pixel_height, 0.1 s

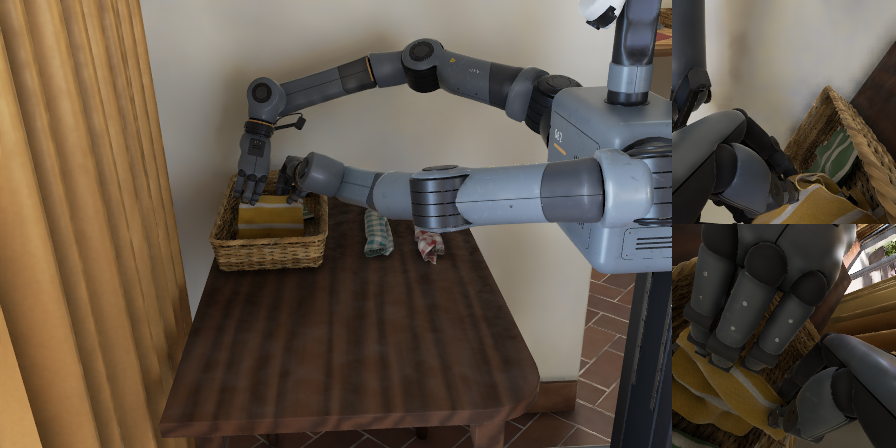R -210 533 1395, -33 91 26, 2 28 -96, 0, tips 17 37 124, 24 53 126, 6 52 126, -13 47 121. L -120 534 1398, -44 79 43, 1 48 -88, 0, tips 16 -38 124, 24 -55 125, 6 -53 127, -13 -48 121. Base. Camera 648, -2 40 92, 100 4 0

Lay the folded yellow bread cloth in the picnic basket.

R250201106500500500500t505534484i498479490m500487493r499501500 L291200104495500500500t505466484i498519491m500513493r500500500 B500500500
